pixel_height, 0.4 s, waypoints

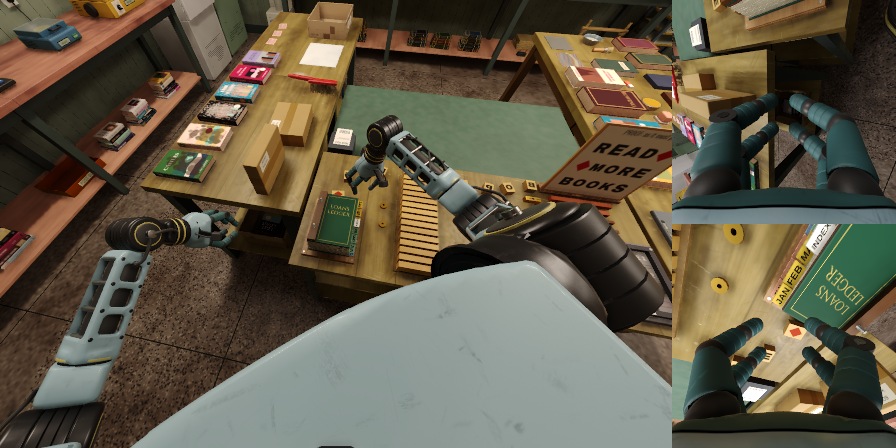R 84 585 487, -16 98 7, -91 -12 -39, 42, tips 19 -29 131, 19 29 131, -19 29 131, -19 -29 131. L -301 550 304, 33 80 51, -14 57 -81, 11, tips 19 13 131, 19 -14 131, -19 -14 131, -19 14 131. Base. Head -30 60. Camera 739, 0 87 50, 100 0 0

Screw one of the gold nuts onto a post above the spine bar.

R382189094500429480501t500500500i500500500m500500500r500500500 L228227189500500500501t500500500i500500500m500500500r500500500 B500499500 E502500
